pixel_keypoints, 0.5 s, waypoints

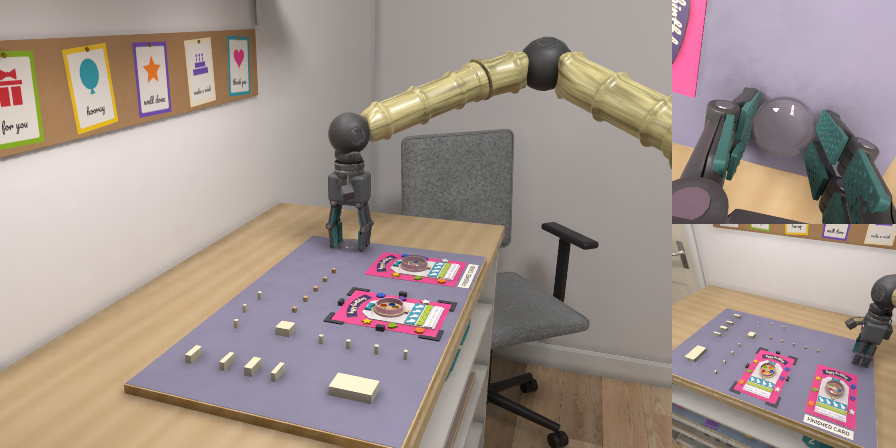R 30 33 1365, 1 95 31, -93 -10 35, 51. Camera 498, -1 -95 -31

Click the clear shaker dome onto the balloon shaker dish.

R513429490528512491500507489
